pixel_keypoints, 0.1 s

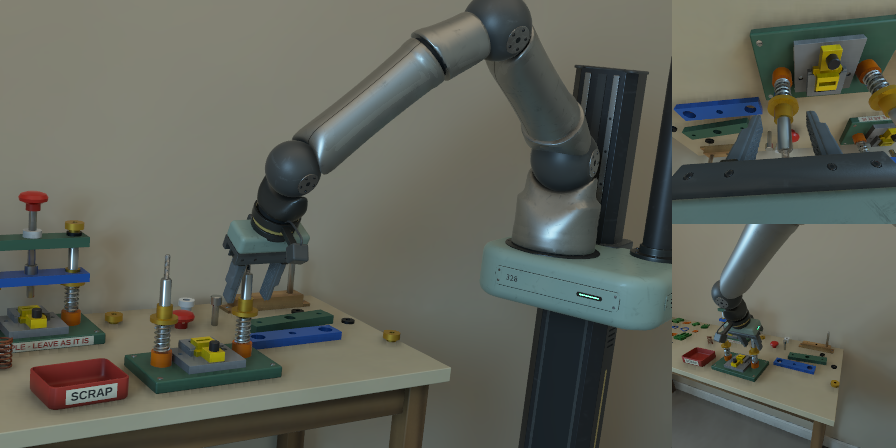R -130 100 1439, -32 79 53, -83 3 -55, 51. Base. Camera 1304, 9 -98 -19

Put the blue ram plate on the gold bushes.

R443469495437564494397570490 B500500500
